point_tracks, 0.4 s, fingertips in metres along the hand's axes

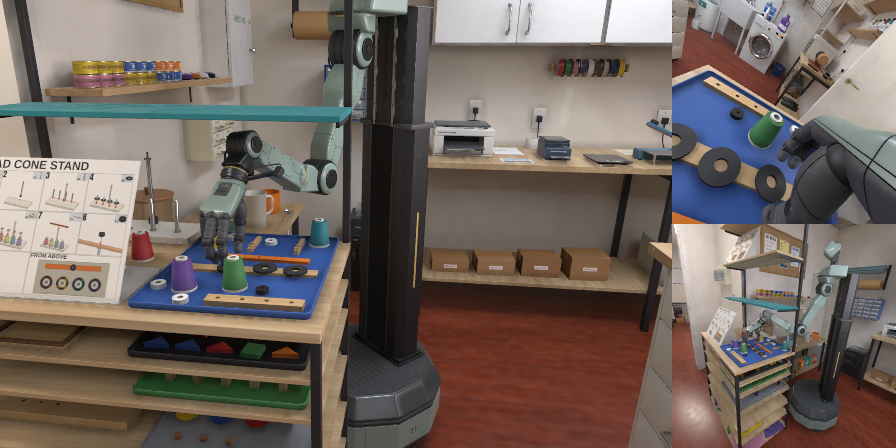R -246 63 1163, -1 97 25, -32 23 -92, 63, tips 19 15 148, 31 97 150, 8 98 150, -14 48 80. Base. Camera 1327, 0 -95 -31
0: (225.8, 199.3, 1.133)
1: (236.9, 245.5, 1.201)
2: (218.4, 255.7, 1.125)
3 thumb: (0.019, 0.015, 0.148)
4 index: (0.031, 0.097, 0.150)
5 middle: (0.008, 0.098, 0.150)
6 ring: (-0.014, 0.048, 0.080)
base: (0.000, 0.000, 0.000)

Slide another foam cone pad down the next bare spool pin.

0: (224.7, 202.8, 1.120)
1: (236.0, 247.5, 1.195)
2: (219.1, 260.0, 1.118)
3 thumb: (0.020, 0.015, 0.148)
4 index: (0.031, 0.098, 0.150)
